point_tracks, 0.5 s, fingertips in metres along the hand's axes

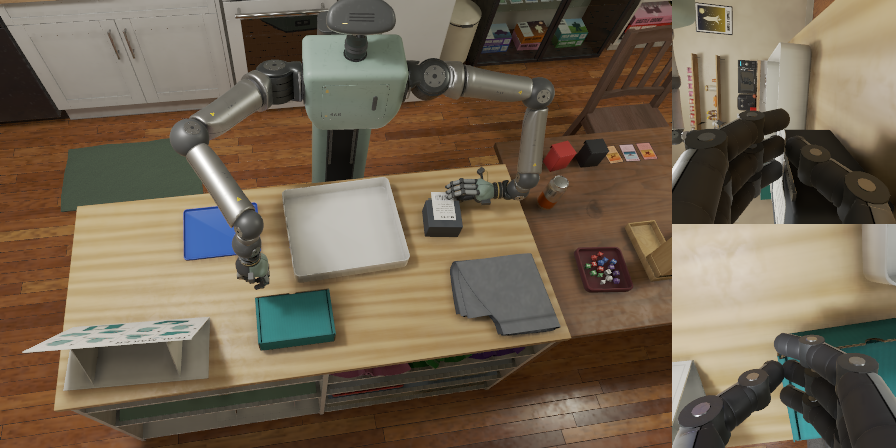R -242 167 1540, -4 50 87, 100 -4 6, 0, tips 0 -9 145, 23 2 146, 0 6 147, -23 3 146. L 408 -110 1814, -99 5 9, 10 49 87, 0, tips 0 10 145, 23 -5 146, 0 -6 148, -23 -6 147. Base. Camera 1584, 4 -49 -87
0: (250.4, 261.2, 1.436)
1: (251.3, 278.5, 1.540)
2: (258.0, 278.2, 1.541)
3 thumb: (0.000, -0.009, 0.145)
4 index: (0.023, 0.002, 0.146)
5 middle: (0.000, 0.006, 0.147)
6 ring: (-0.023, 0.003, 0.146)
10: (484.2, 190.3, 1.804)
11: (449.5, 193.6, 1.823)
12: (450.0, 190.6, 1.806)
13 thumb: (0.000, 0.010, 0.145)
14 index: (0.023, -0.005, 0.146)
15 middle: (0.000, -0.006, 0.148)
16 ring: (-0.023, -0.006, 0.147)
base: (0.000, 0.000, 0.000)

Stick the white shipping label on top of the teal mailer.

0: (250.4, 261.3, 1.436)
1: (251.3, 278.5, 1.540)
2: (258.0, 278.2, 1.541)
3 thumb: (0.000, -0.006, 0.143)
4 index: (0.023, 0.002, 0.145)
5 middle: (0.000, 0.002, 0.146)
10: (485.0, 189.2, 1.796)
11: (450.1, 192.6, 1.815)
12: (450.7, 189.6, 1.797)
13 thumb: (0.000, 0.000, 0.141)
14 index: (0.023, -0.002, 0.145)
15 middle: (0.000, 0.003, 0.145)
16 ring: (-0.023, -0.002, 0.145)
